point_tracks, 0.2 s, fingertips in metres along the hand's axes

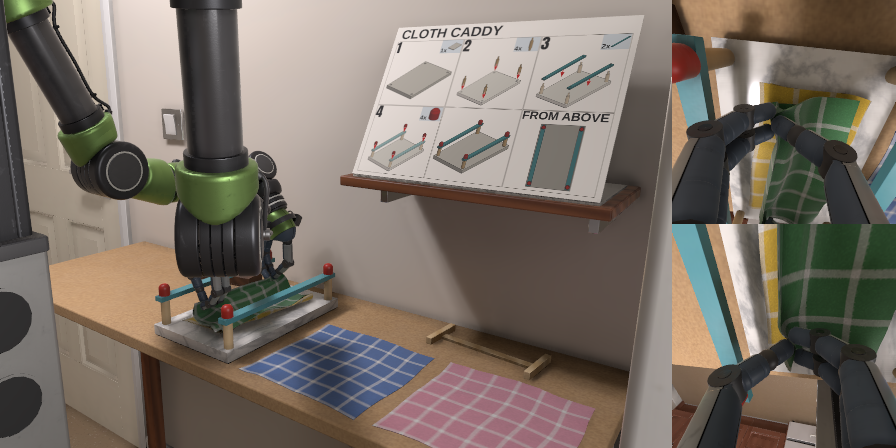R -265 148 1161, -20 91 38, 78 38 -50, 0, tips 0 1 142, 12 13 145, -12 15 145. L -135 115 1307, -6 96 28, 80 21 -55, 0, tips 0 -3 142, 12 -16 145, -12 -16 146. Base. Camera 501, 1 -97 -24
0: (209.4, 243.6, 1.116)
1: (199.3, 294.8, 1.166)
2: (206.0, 299.2, 1.156)
3 thumb: (0.000, 0.001, 0.142)
4 index: (0.012, 0.013, 0.145)
5 middle: (-0.012, 0.015, 0.145)
10: (276.6, 222.8, 1.273)
11: (278.3, 274.9, 1.301)
12: (271.7, 272.6, 1.312)
13 thumb: (0.000, -0.003, 0.142)
14 index: (0.012, -0.016, 0.145)
15 middle: (-0.012, -0.016, 0.146)
base: (0.000, 0.000, 0.000)

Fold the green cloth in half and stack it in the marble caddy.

0: (209.4, 243.6, 1.116)
1: (198.5, 294.3, 1.167)
2: (206.6, 299.7, 1.155)
3 thumb: (0.000, -0.012, 0.145)
4 index: (0.012, 0.014, 0.146)
5 middle: (-0.012, 0.015, 0.146)
10: (276.7, 222.7, 1.273)
11: (279.1, 275.0, 1.300)
12: (271.2, 272.3, 1.314)
13 thumb: (0.000, 0.012, 0.145)
14 index: (0.012, -0.015, 0.146)
15 middle: (-0.012, -0.014, 0.146)
